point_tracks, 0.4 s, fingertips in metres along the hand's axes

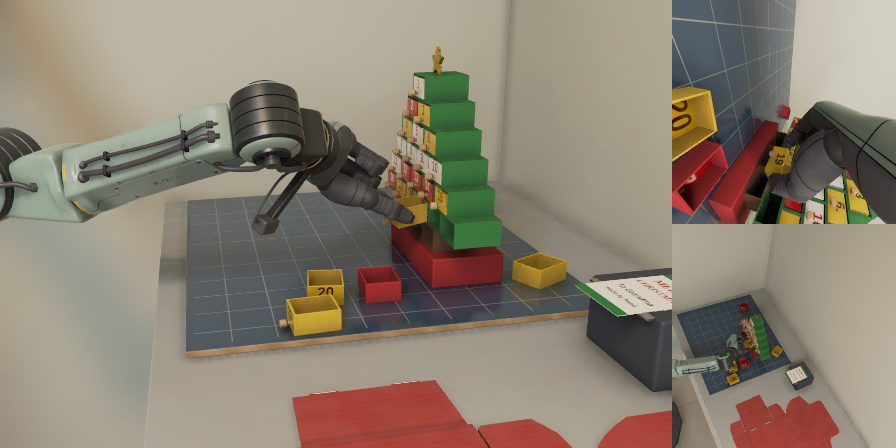R 75 -22 914, 82 44 37, -26 -30 92, 23, tips 19 26 148, 20 84 150, 8 54 76, -13 52 68. Base. Camera 363, -1 -95 -31
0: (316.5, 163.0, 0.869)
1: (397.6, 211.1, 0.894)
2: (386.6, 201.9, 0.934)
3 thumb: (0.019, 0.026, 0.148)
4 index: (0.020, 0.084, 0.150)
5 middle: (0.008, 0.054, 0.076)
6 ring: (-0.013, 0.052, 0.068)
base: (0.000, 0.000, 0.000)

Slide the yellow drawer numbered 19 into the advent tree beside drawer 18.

0: (336.1, 146.9, 0.880)
1: (408.7, 203.2, 0.906)
2: (402.6, 197.4, 0.933)
3 thumb: (0.020, 0.036, 0.147)
4 index: (0.021, 0.074, 0.148)
5 middle: (0.008, 0.053, 0.077)
